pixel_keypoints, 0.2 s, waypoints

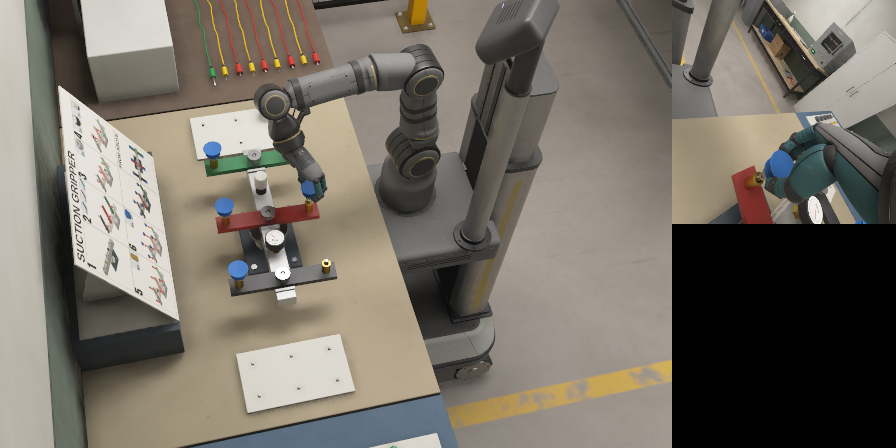R -54 -72 1865, -4 57 82, 65 64 -41, 21, tips 12 22 104, 20 56 105, 5 56 105. Base. Camera 2491, 5 -57 -82

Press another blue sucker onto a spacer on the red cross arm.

R474393501469441499478454502t502519494i499491497m500491496
